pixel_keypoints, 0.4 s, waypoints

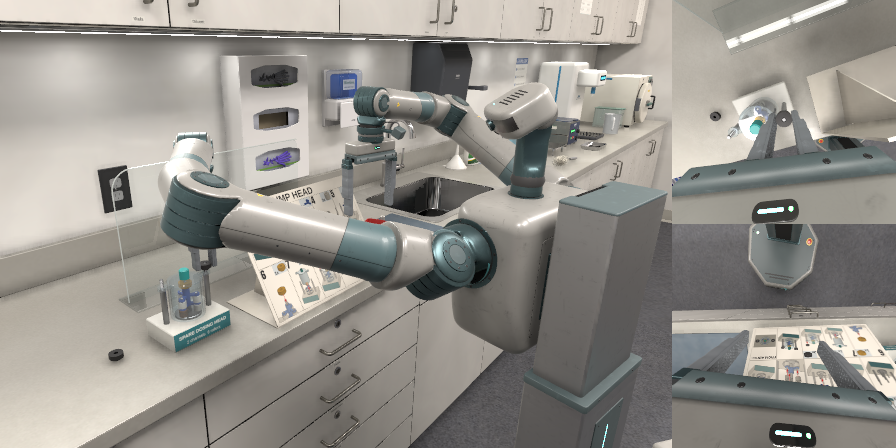R 85 -48 1266, 0 94 34, -78 21 -59, 128. L -299 87 1123, 0 94 34, 78 -21 59, 28. Base. Camera 615, 0 -94 -34

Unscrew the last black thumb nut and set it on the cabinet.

R533402500552463500510479500 L364481499375553499362559500
